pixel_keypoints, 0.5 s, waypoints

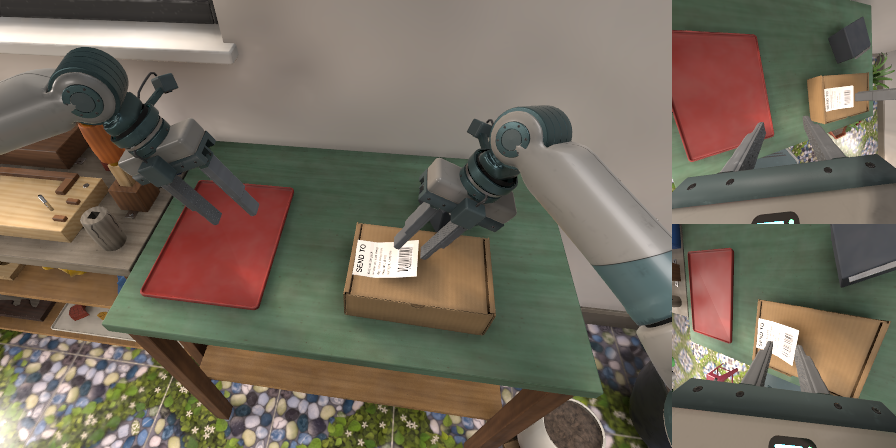R 131 36 656, -38 54 75, 91 36 21, 41. L -172 -22 642, 46 55 70, 88 -18 -44, 70. Camera 665, -3 -64 -77

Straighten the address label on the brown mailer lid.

R697423396612480405660511418 L343408500
